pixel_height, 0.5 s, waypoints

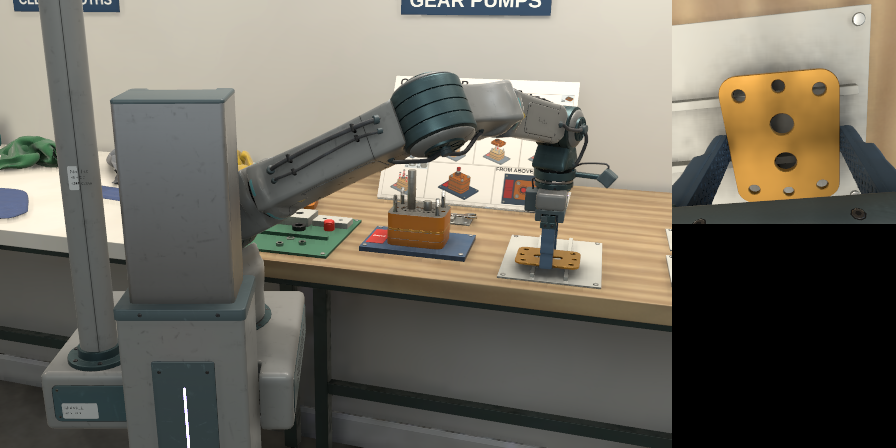R 368 468 1269, 0 100 0, -33 0 -94, 84. Camera 492, 0 31 95, 100 1 0

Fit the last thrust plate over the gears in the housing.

R526199114500500500490
